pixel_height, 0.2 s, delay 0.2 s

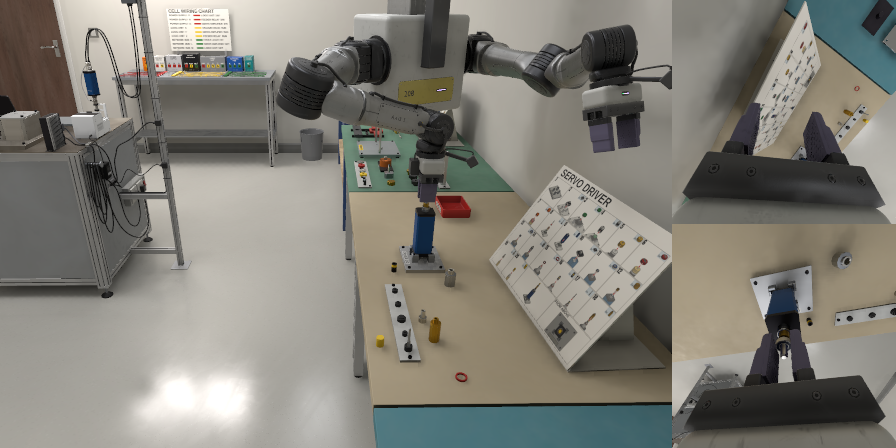R 228 446 1123, 0 100 0, 1 0 -100, 18. L 523 245 881, 16 93 -32, -92 2 -40, 55. Base. Camera 633, 0 42 91, 100 0 0

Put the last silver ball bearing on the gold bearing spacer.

R425197178500500500513 L615143388
